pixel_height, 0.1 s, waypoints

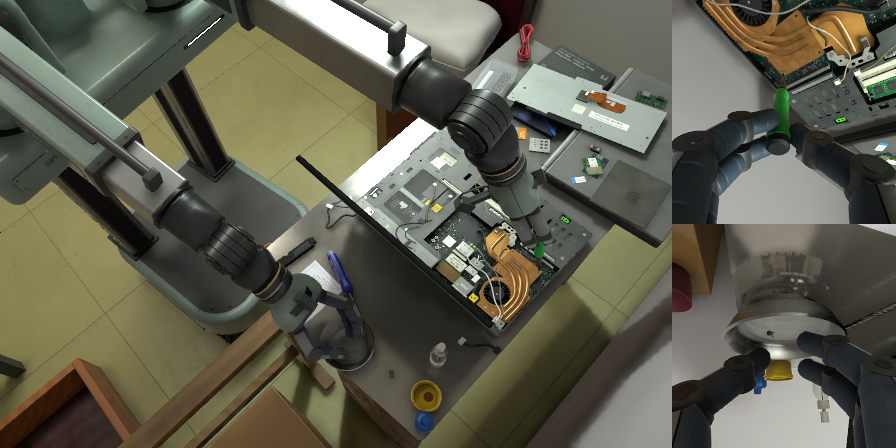R -61 792 220, 61 71 -36, 50 1 87, 20, tips 0 -19 146, 12 18 147, -12 18 147. L 241 696 359, 46 87 -16, -2 19 98, 6, tips 0 11 145, 12 -11 146, -12 -14 146. Camera 828, -8 87 48, 100 10 0

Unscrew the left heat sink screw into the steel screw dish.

R345340036t500500500i500500500m500500500 L535230129491452506494t500485493i500506499m500516492
